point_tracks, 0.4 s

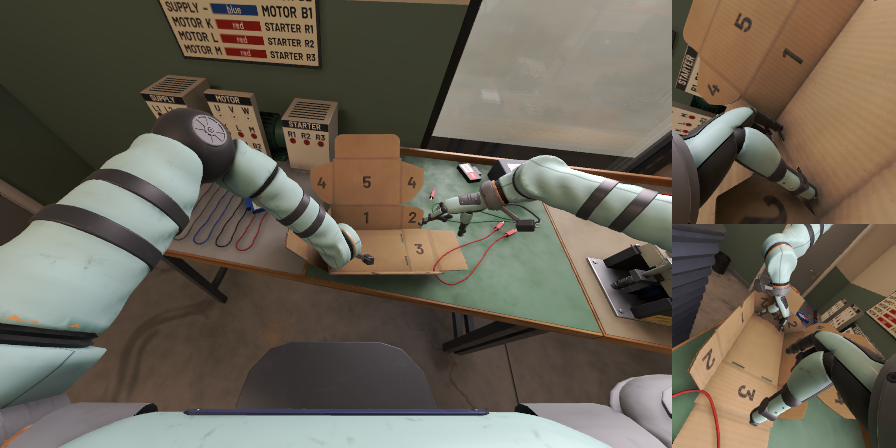R 262 9 560, -13 63 77, -96 -27 6, 61, tips 13 -11 103, 13 89 104, 5 36 63. L -7 72 655, -14 59 79, 0 80 -60, 60, tips 12 11 103, 14 -86 105, 5 -37 63. Base. Head 0 50. Camera 1431, 0 -59 -81
0: (467.9, 191.3, 0.468)
1: (455.9, 231.0, 0.557)
2: (424.0, 222.3, 0.562)
3: (0.013, -0.011, 0.103)
4: (0.013, 0.089, 0.104)
5: (0.005, 0.036, 0.063)
10: (339.0, 223.2, 0.559)
11: (332.7, 259.7, 0.631)
12: (332.7, 236.1, 0.678)
13: (0.012, 0.011, 0.103)
14: (0.014, -0.086, 0.105)
15: (0.005, -0.037, 0.063)
base: (0.000, 0.000, 0.000)
head: (0.001, 0.874)

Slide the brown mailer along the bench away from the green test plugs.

0: (460.9, 185.9, 0.489)
1: (450.9, 226.3, 0.575)
2: (420.0, 217.4, 0.582)
3: (0.013, -0.011, 0.104)
5: (0.005, 0.037, 0.064)
10: (329.6, 221.1, 0.567)
11: (324.4, 258.1, 0.636)
12: (325.0, 234.2, 0.686)
13: (0.013, 0.011, 0.103)
14: (0.012, -0.092, 0.103)
